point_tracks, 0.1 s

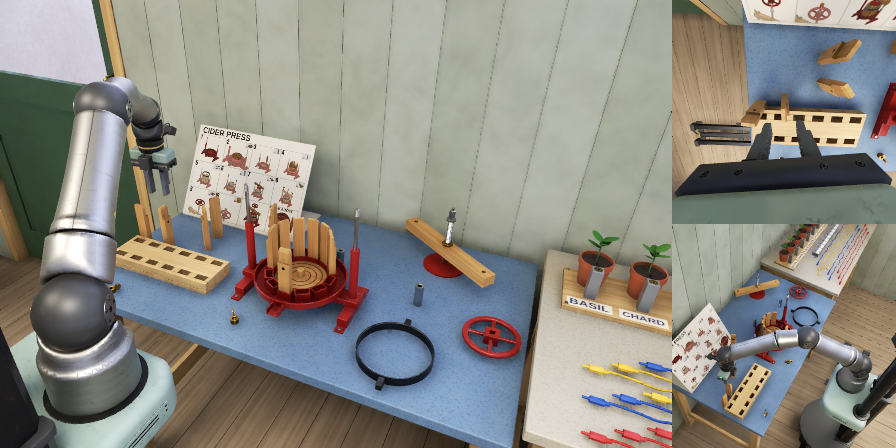R -494 -96 1391, -2 86 51, 96 15 -22, 34. Base. Camera 832, 2 -86 -51
0: (150.5, 148.2, 1.330)
1: (149.3, 187.2, 1.397)
2: (166.4, 189.8, 1.385)
base: (0.000, 0.000, 0.000)

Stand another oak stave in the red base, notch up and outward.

0: (150.7, 149.3, 1.331)
1: (149.6, 188.1, 1.399)
2: (166.5, 190.8, 1.386)
